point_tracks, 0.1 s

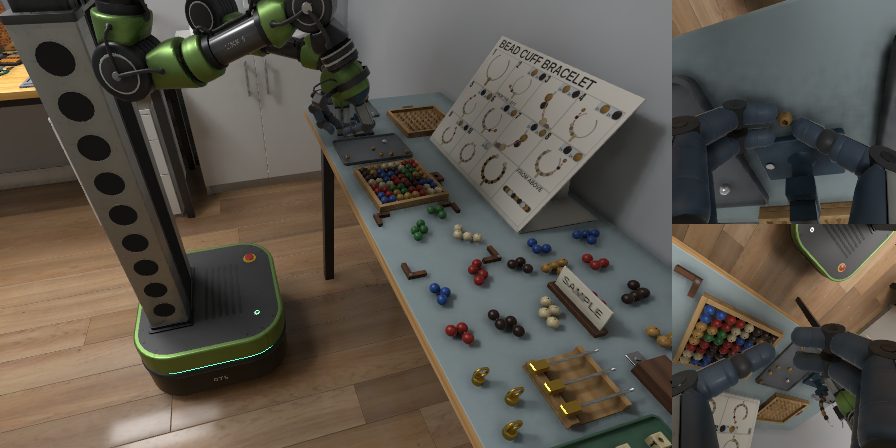R 8 -181 769, -7 59 81, -86 -45 25, 13, tips 0 -16 129, 12 14 130, -12 14 130. L 27 -267 1126, 10 79 60, 7 -61 79, 12, tips 0 15 130, 12 -14 131, -12 -14 131. Base. Camera 1308, 0 -77 -63
0: (344.4, 77.9, 0.672)
1: (346.0, 134.9, 0.764)
2: (331.9, 128.5, 0.773)
3: (0.000, -0.016, 0.129)
4: (0.012, 0.014, 0.130)
5: (-0.012, 0.014, 0.130)
10: (340.7, 90.0, 1.054)
11: (344.7, 129.0, 1.139)
12: (344.1, 133.6, 1.113)
13: (0.000, 0.015, 0.130)
14: (0.012, -0.014, 0.131)
15: (-0.012, -0.014, 0.131)
base: (0.000, 0.000, 0.000)

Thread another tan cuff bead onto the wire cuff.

0: (344.5, 78.0, 0.672)
1: (346.1, 134.9, 0.764)
2: (331.8, 128.5, 0.773)
10: (340.7, 90.1, 1.054)
11: (344.6, 129.7, 1.135)
12: (344.2, 133.0, 1.117)
13: (0.000, 0.010, 0.130)
14: (0.012, -0.009, 0.131)
15: (-0.012, -0.009, 0.131)
